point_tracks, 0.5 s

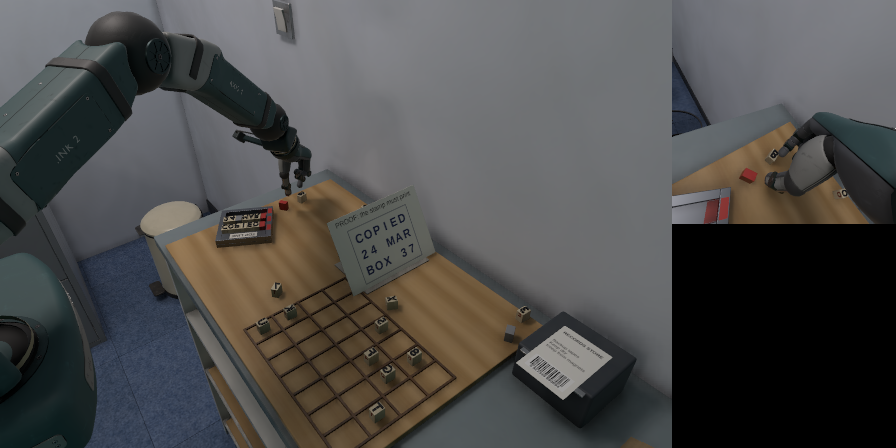R -98 -89 1140, -8 81 58, 55 -45 70, 16, tips 15 24 125, 15 68 125, 6 43 74. Base. Camera 655, -6 -81 -58
0: (295.1, 139.2, 1.070)
1: (288.7, 188.4, 1.127)
2: (298.1, 182.3, 1.152)
3: (0.015, 0.024, 0.125)
4: (0.015, 0.068, 0.125)
5: (0.006, 0.043, 0.074)
base: (0.000, 0.000, 0.000)

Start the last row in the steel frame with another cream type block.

0: (306.9, 140.7, 1.085)
1: (297.3, 187.7, 1.147)
2: (307.5, 182.2, 1.170)
3: (0.015, 0.025, 0.125)
